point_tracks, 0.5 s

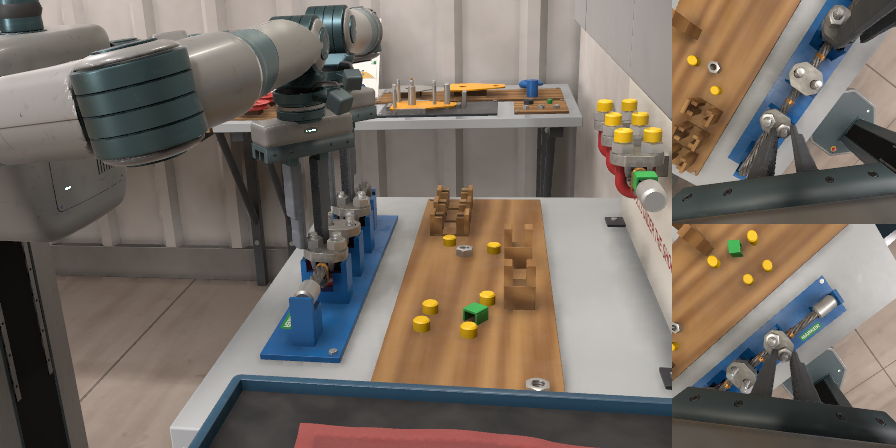R -35 16 1053, 6 94 33, -86 22 -45, 23. L 5 -46 1228, 6 94 32, -86 21 -46, 23. Camera 447, -6 -94 -33
0: (303.1, 150.0, 1.014)
1: (323.4, 231.5, 1.063)
2: (296.0, 238.5, 1.043)
10: (333.3, 120.5, 1.189)
11: (326.4, 197.0, 1.218)
12: (349.5, 191.7, 1.238)

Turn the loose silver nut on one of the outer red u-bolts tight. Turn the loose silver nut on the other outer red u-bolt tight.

0: (301.6, 150.4, 1.012)
1: (317.2, 228.6, 1.075)
2: (298.5, 242.8, 1.026)
10: (332.1, 120.7, 1.187)
11: (329.2, 200.0, 1.201)
12: (344.3, 189.5, 1.251)
